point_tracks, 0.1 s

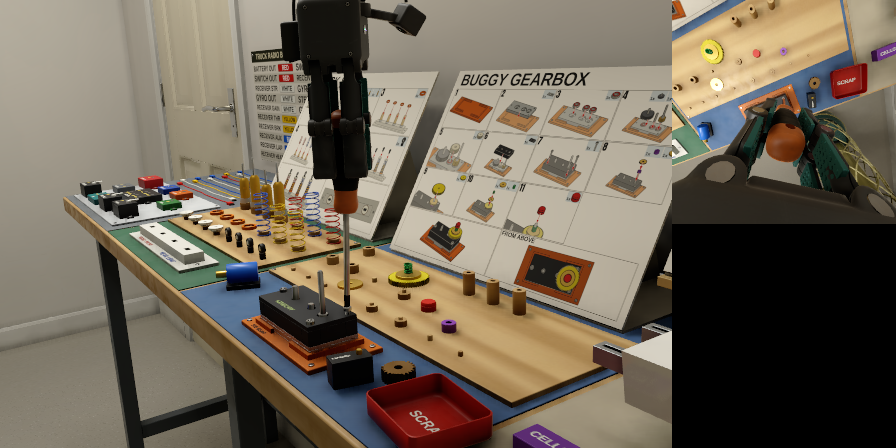R 7 -67 666, 7 97 24, -15 25 -96, 30. Camera 291, -6 -97 -24
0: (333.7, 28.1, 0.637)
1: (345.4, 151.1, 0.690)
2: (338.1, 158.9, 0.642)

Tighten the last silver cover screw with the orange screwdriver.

0: (334.2, 30.6, 0.638)
1: (344.7, 154.0, 0.686)
2: (338.1, 160.5, 0.647)
